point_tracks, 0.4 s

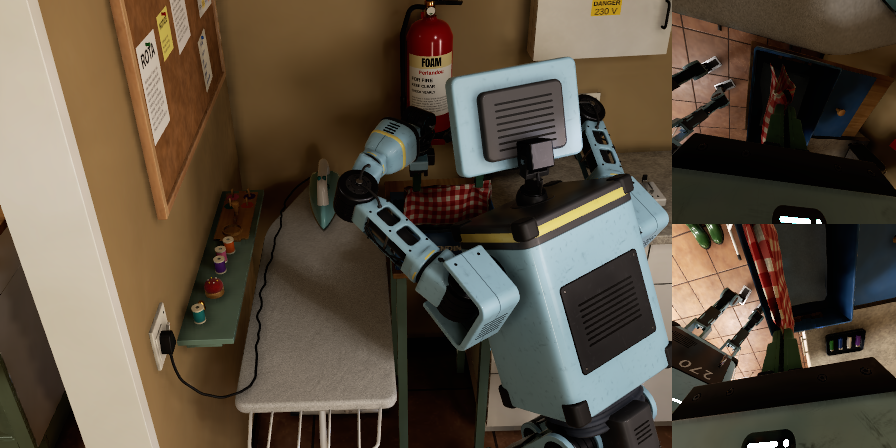R 392 -115 1983, 7 86 50, 1 -51 86, 3. L 222 -107 1989, 6 74 67, 1 -67 74, 4. Base. Camera 2095, -6 -85 -52
0: (479.2, 141.0, 1.922)
1: (478.3, 183.0, 1.973)
2: (477.0, 179.3, 1.993)
10: (416.5, 148.8, 1.908)
11: (415.4, 181.4, 1.997)
12: (416.1, 186.8, 1.980)
base: (0.000, 0.000, 0.000)

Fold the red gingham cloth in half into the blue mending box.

0: (478.7, 164.7, 1.947)
1: (478.1, 206.2, 1.994)
2: (476.9, 203.0, 2.011)
10: (416.5, 173.0, 1.934)
11: (415.4, 205.3, 2.020)
12: (416.1, 211.1, 2.000)
